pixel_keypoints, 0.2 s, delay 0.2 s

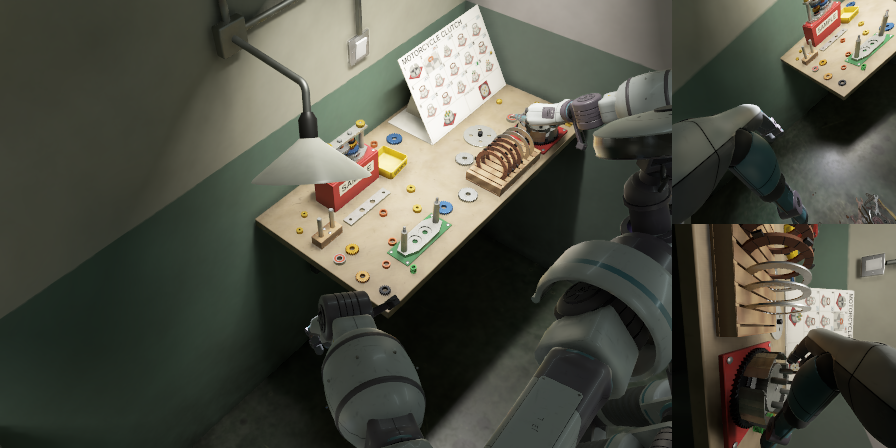R 643 -334 2115, 21 -11 97, -97 -13 20, 82, tips 21 -13 152, 22 125 154, 9 54 90. L 15 282 1370, 21 80 56, 56 38 -74, 119, tips 22 14 152, 30 -130 154, 6 -130 154. Base. Camera 1428, -6 -68 -73

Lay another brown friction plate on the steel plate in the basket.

R704336497719342497683336498t500500501i500504499m500500502 B500500500
